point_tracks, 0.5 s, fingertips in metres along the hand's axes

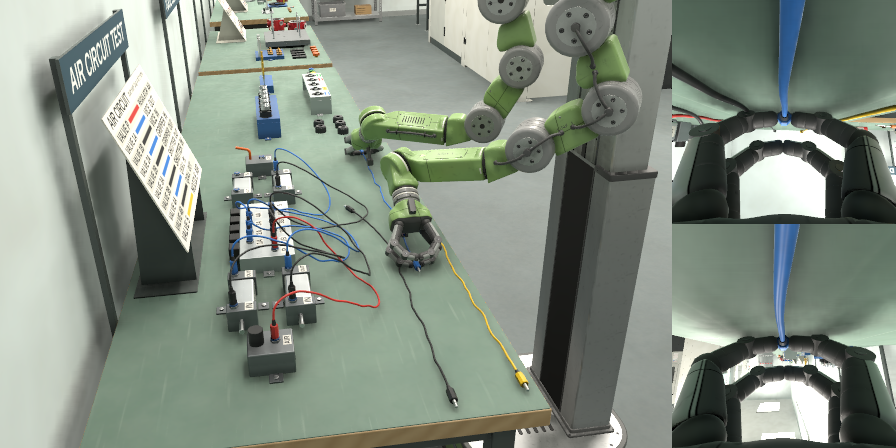R 79 -242 2073, -11 17 98, -99 11 -13, 8, tips 18 -12 130, 18 12 129, -18 6 129, -18 -6 129. L 176 86 1390, 11 87 -49, 99 -7 9, 11, tips 19 13 130, 18 -14 130, -18 -7 132, -18 5 132. Base. Camera 709, -4 -90 -44
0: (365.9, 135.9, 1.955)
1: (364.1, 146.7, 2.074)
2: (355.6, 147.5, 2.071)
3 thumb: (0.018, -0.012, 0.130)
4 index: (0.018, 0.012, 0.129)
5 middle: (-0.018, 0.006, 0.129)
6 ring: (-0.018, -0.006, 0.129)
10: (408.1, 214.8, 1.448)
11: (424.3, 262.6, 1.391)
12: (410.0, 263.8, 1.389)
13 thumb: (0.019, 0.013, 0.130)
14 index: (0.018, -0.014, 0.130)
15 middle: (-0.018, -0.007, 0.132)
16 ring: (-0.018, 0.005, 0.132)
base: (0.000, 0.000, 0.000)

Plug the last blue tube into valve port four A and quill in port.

0: (366.0, 132.6, 1.950)
1: (363.0, 143.7, 2.068)
2: (356.9, 144.3, 2.066)
3 thumb: (0.019, 0.003, 0.120)
4 index: (0.018, -0.012, 0.114)
5 middle: (-0.018, -0.016, 0.114)
6 ring: (-0.018, 0.016, 0.114)
10: (408.1, 211.0, 1.445)
11: (422.0, 259.0, 1.388)
12: (412.7, 259.7, 1.386)
13 thumb: (0.019, -0.006, 0.117)
14 index: (0.018, 0.014, 0.110)
15 middle: (-0.018, 0.023, 0.105)
16 ring: (-0.018, -0.024, 0.105)
